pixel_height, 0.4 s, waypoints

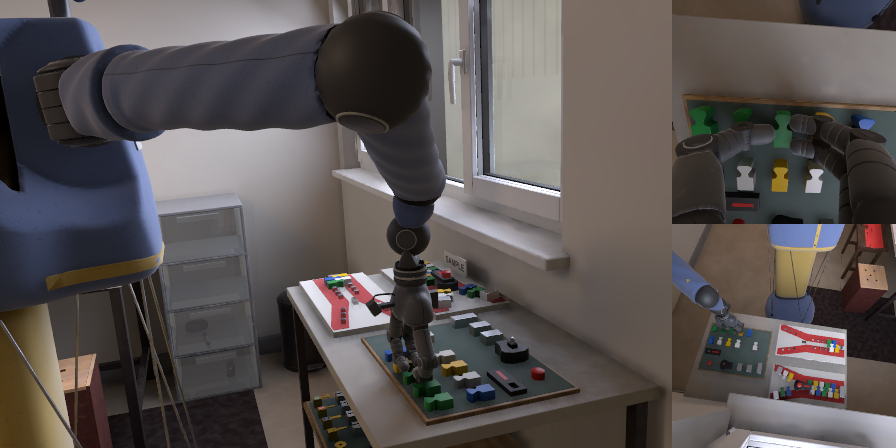R 108 510 1008, 0 100 1, -25 -1 97, 16, tips 0 -22 159, 15 16 161, -15 18 160. Camera 537, -2 21 98, 100 7 0

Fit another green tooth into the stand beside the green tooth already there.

R413368032500500500484t500506496i500495497m500495498
